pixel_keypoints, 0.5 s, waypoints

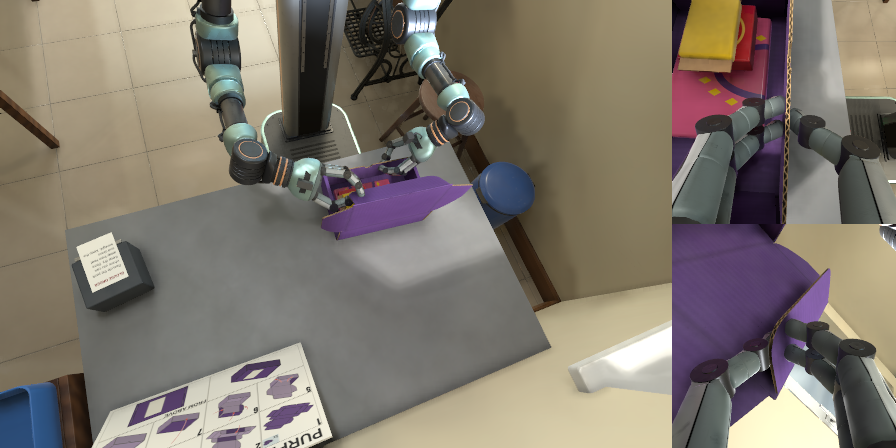R 44 -65 768, 94 25 24, 33 -87 -37, 0, tips 0 -10 146, 12 9 147, -12 7 145. L 131 -157 962, -72 39 57, -27 -92 29, 0, tips 0 9 144, 12 -5 146, -12 -6 145. Base. Camera 895, 11 -33 -94

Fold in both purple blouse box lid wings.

R465423432516441481525431439t500485500i500515500m500518501 L585377498546405500549419498t500504501i500497500m500497500 B500500500
